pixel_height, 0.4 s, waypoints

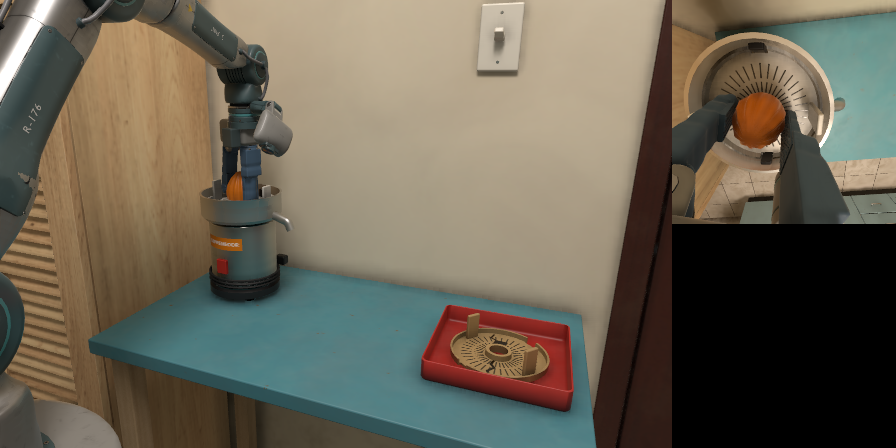R -174 227 978, 0 100 1, 71 0 -71, 56. Camera 439, 0 28 96, 100 0 0

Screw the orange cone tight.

R237195212500600501490
